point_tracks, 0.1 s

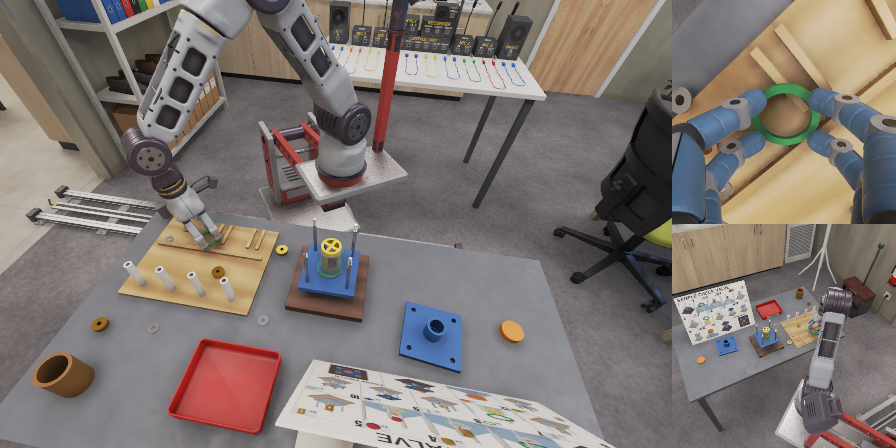R -330 27 766, 13 67 73, 66 49 -57, 30, tips 19 -20 147, 18 26 147, -18 27 146, -18 -24 146. Base. Camera 1422, 4 -68 -73
0: (180.5, 199.2, 0.678)
1: (200.5, 228.5, 0.780)
2: (208.8, 238.7, 0.752)
3: (0.019, -0.020, 0.147)
4: (0.018, 0.026, 0.147)
5: (-0.018, 0.027, 0.146)
6: (-0.018, -0.024, 0.146)
base: (0.000, 0.000, 0.000)

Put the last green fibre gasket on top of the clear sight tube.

0: (180.0, 198.9, 0.676)
1: (201.3, 229.6, 0.775)
2: (207.1, 236.8, 0.755)
3: (0.019, -0.010, 0.143)
4: (0.018, 0.011, 0.142)
5: (-0.018, 0.017, 0.144)
6: (-0.018, -0.010, 0.142)
